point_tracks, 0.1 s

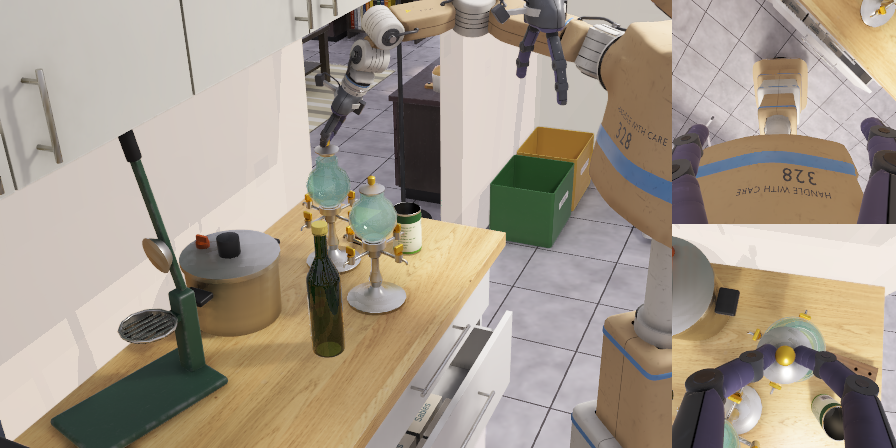R -21 -194 1994, -40 69 60, 39 -47 79, 11, tips 0 -13 146, 0 15 146. L 340 -234 1441, 6 89 46, -25 -43 87, 126, tips 0 75 146, 0 -74 147. Base. Camera 1082, -6 -89 -46
0: (346.9, 97.6, 1.922)
1: (323.0, 141.0, 1.982)
2: (328.5, 135.6, 2.007)
3: (0.000, -0.013, 0.146)
4: (0.000, 0.015, 0.146)
10: (543.4, 9.5, 1.385)
11: (520.8, 69.5, 1.504)
12: (560.8, 95.2, 1.377)
13: (0.000, 0.075, 0.146)
14: (0.000, -0.074, 0.147)
base: (0.000, 0.000, 0.000)

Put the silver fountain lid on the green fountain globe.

0: (346.3, 96.4, 1.953)
1: (323.3, 139.7, 2.011)
2: (326.1, 136.5, 2.027)
3: (0.000, -0.003, 0.141)
4: (0.000, 0.000, 0.140)
10: (543.1, 9.4, 1.386)
11: (520.5, 69.5, 1.504)
12: (560.4, 95.1, 1.377)
